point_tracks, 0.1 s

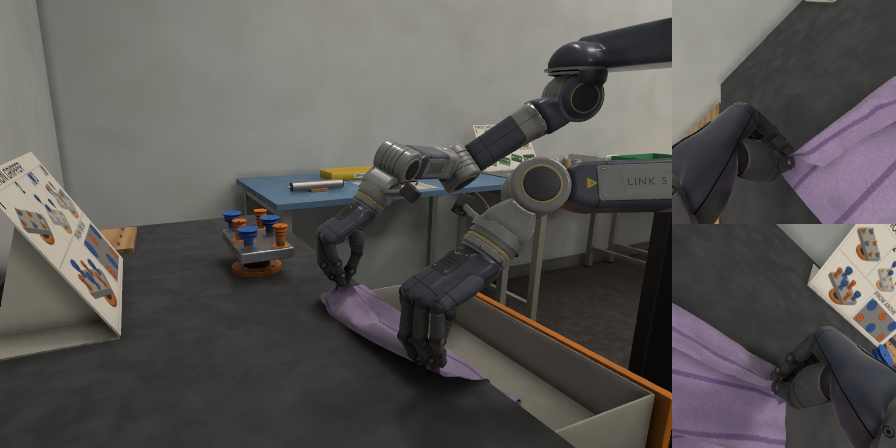R 8 99 835, -2 97 24, -93 7 -35, 0, tips 15 36 124, 24 46 124, 4 46 125, -13 47 121, -27 49 109. L 110 158 573, -6 97 23, 95 -1 31, 0, tips 13 -38 125, 18 -52 126, 3 -52 125, -13 -47 122, -27 -48 109. Base. Camera 1213, 0 -97 -25
0: (340.6, 213.0, 0.806)
1: (344.3, 276.9, 0.838)
2: (334.0, 278.1, 0.831)
3: (0.015, 0.036, 0.124)
4: (0.024, 0.046, 0.124)
5: (0.004, 0.046, 0.125)
6: (-0.013, 0.047, 0.121)
7: (-0.027, 0.049, 0.109)
10: (434.1, 257.7, 0.545)
11: (430.4, 348.8, 0.576)
12: (416.1, 350.4, 0.570)
13: (0.013, -0.038, 0.125)
14: (0.018, -0.052, 0.126)
15: (0.003, -0.052, 0.125)
16: (-0.013, -0.047, 0.122)
17: (-0.027, -0.048, 0.109)
base: (0.000, 0.000, 0.000)

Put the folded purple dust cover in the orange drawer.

0: (339.9, 208.5, 0.803)
1: (343.7, 272.8, 0.836)
2: (333.4, 274.0, 0.829)
3: (0.018, 0.059, 0.116)
4: (0.019, 0.037, 0.120)
5: (0.005, 0.042, 0.122)
6: (-0.013, 0.046, 0.121)
10: (434.2, 255.2, 0.544)
11: (430.6, 346.6, 0.575)
12: (416.3, 348.2, 0.569)
13: (0.018, -0.062, 0.115)
14: (0.019, -0.037, 0.120)
15: (0.004, -0.046, 0.122)
